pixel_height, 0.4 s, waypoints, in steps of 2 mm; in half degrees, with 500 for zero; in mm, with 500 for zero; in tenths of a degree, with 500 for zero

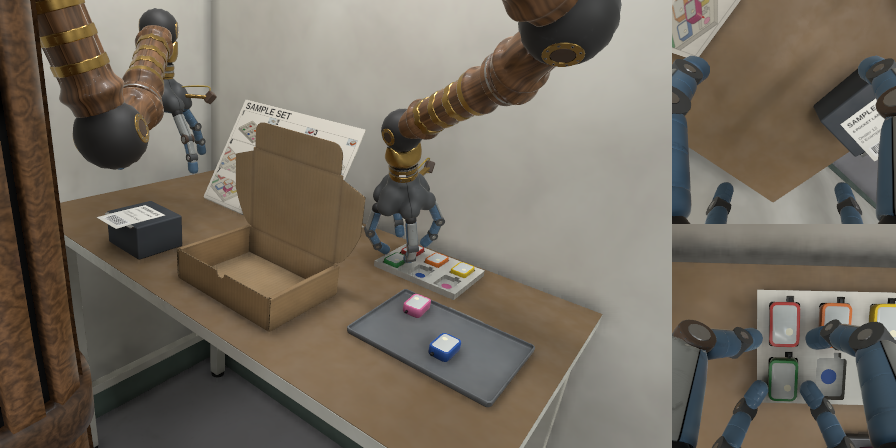R 198 468 1046, 18 95 25, 16 22 -96, 70, tips 0 -45 179, 45 0 179, -3 44 178, -44 3 178. L -379 352 1182, 0 100 0, 79 0 -62, 195, tips 0 110 179, 110 0 179, 0 -110 179, -110 0 179. Base. Camera 1319, 3 38 92, 100 -9 0

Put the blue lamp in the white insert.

R413244436500500500508t500496500i504500500m503505501r495497501 L163154484500500500500 B501500500
